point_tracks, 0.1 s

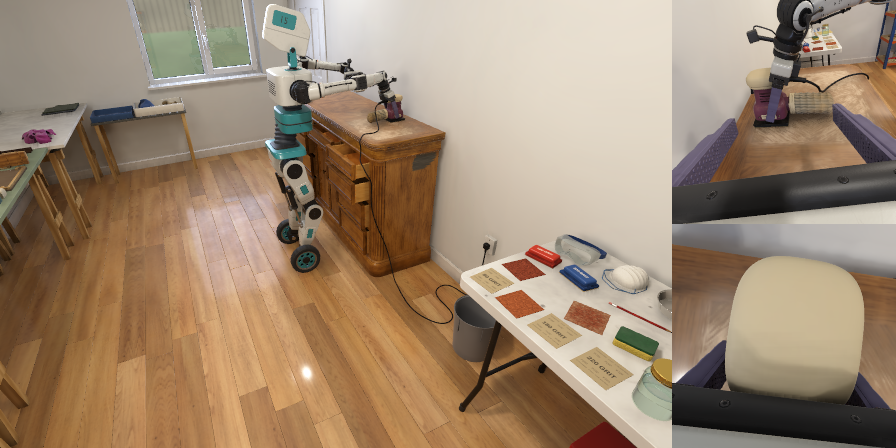R 370 -713 2493, 37 71 60, 39 46 -79, 98. L 192 -933 2587, 51 66 -54, -85 31 -43, 128. Base. Camera 1669, -4 -86 -52
0: (386.7, 96.3, 2.421)
1: (387.5, 111.0, 2.539)
2: (396.8, 115.3, 2.446)
10: (353.9, 76.3, 2.653)
11: (354.4, 86.1, 2.556)
12: (372.4, 82.7, 2.619)
base: (0.000, 0.000, 0.000)

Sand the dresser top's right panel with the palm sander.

0: (388.8, 100.9, 2.414)
1: (389.5, 115.9, 2.528)
2: (398.0, 120.0, 2.442)
10: (354.4, 76.5, 2.653)
11: (354.9, 86.4, 2.557)
12: (372.9, 83.0, 2.620)
